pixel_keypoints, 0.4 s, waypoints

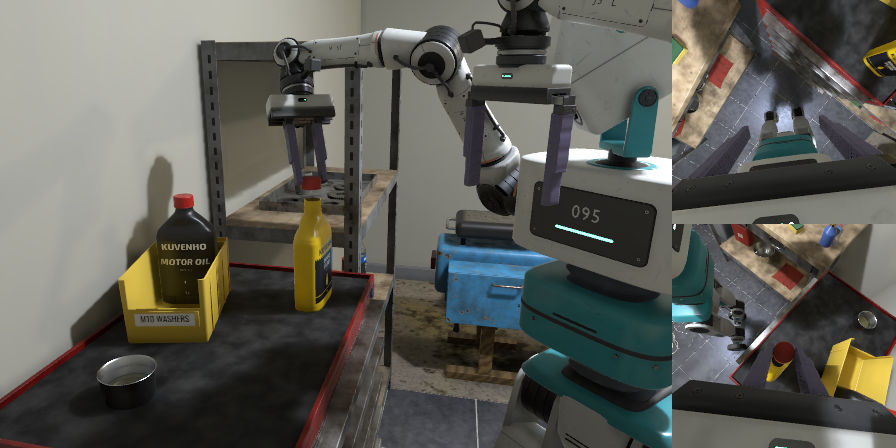R -49 -91 1014, 16 97 -19, -94 9 -32, 39. L 247 -54 744, 0 96 29, -53 -24 81, 128. Camera 473, 0 -96 -29

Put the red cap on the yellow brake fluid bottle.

R466340509480424504471425516 L678314500
